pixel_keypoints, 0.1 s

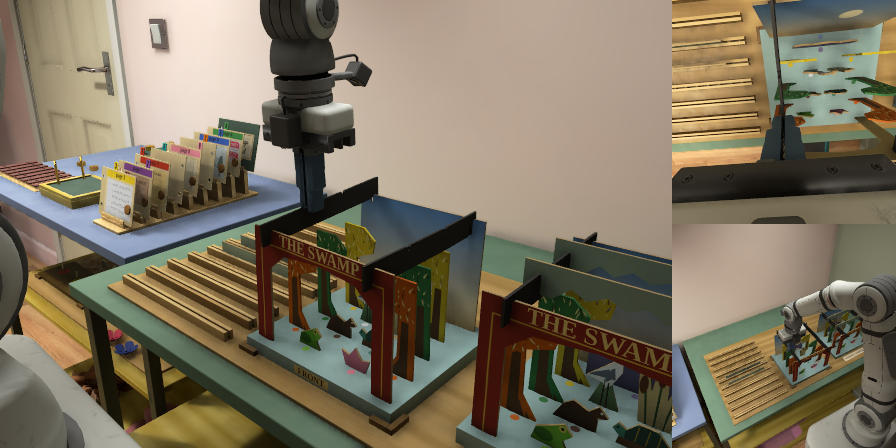R -30 -29 719, 4 93 38, 73 23 -64, 2. Base. Camera 411, -1 -94 -34

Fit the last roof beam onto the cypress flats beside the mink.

R473322507472465502481469506
